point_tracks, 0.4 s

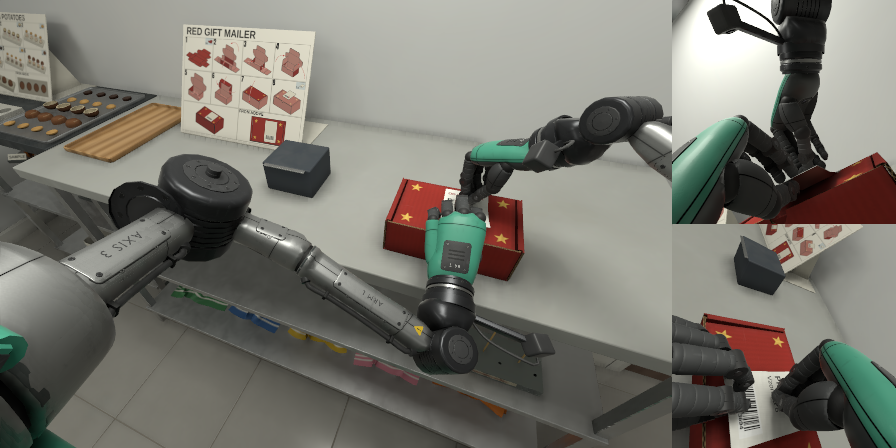R 234 -40 537, -5 69 72, -55 -62 55, 0, tips 13 51 121, 19 54 126, 4 50 124, -13 51 121, -28 53 110. L 208 -8 500, 33 -33 88, -2 93 36, 2, tips 15 -36 124, 22 -52 125, 4 -55 124, -12 -50 121, -28 -52 110. Base. Head 22 38. Camera 1326, -4 -73 -69
0: (501.2, 137.9, 0.450)
1: (475.3, 203.0, 0.531)
2: (466.1, 196.3, 0.542)
3: (0.013, 0.051, 0.121)
4: (0.019, 0.054, 0.126)
5: (0.004, 0.050, 0.124)
6: (-0.013, 0.051, 0.121)
7: (-0.028, 0.053, 0.110)
10: (467.7, 248.2, 0.394)
11: (462.9, 224.6, 0.504)
12: (465.3, 211.6, 0.496)
13: (0.015, -0.036, 0.124)
14: (0.022, -0.052, 0.125)
15: (0.004, -0.055, 0.124)
16: (-0.012, -0.050, 0.121)
17: (-0.028, -0.052, 0.110)
base: (0.000, 0.000, 0.000)
head: (0.383, 0.665)

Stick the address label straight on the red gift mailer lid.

0: (497.5, 148.7, 0.455)
1: (472.4, 211.6, 0.536)
2: (463.3, 204.8, 0.547)
3: (0.014, 0.045, 0.122)
4: (0.022, 0.051, 0.126)
5: (0.004, 0.051, 0.126)
10: (468.0, 246.4, 0.394)
11: (462.2, 228.5, 0.507)
12: (466.5, 204.7, 0.492)
13: (0.015, -0.026, 0.124)
14: (0.022, -0.062, 0.125)
15: (0.004, -0.062, 0.125)
16: (-0.012, -0.063, 0.122)
17: (-0.028, -0.063, 0.110)
head: (0.382, 0.665)
